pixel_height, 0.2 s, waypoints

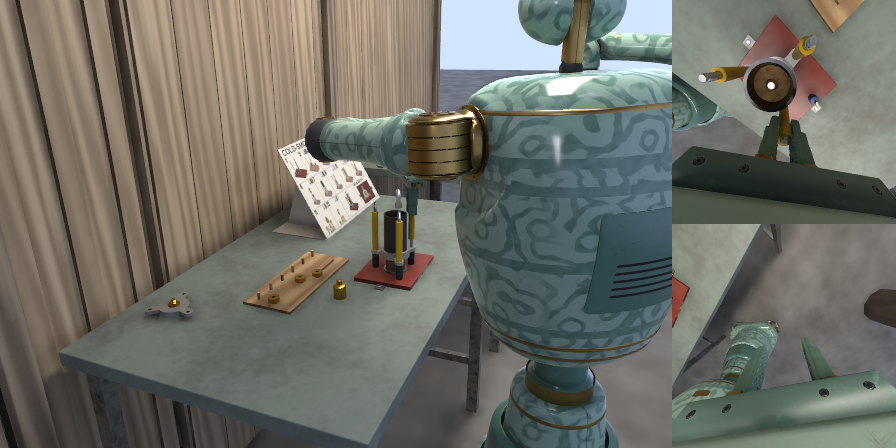R 597 321 1432, 0 100 -1, 89 0 45, 48. L 173 490 1373, -1 100 0, -8 0 100, 15. Base. Camera 654, -1 36 93, 100 4 0

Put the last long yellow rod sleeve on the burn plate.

R577131333 L411215146500500500496 B500500500
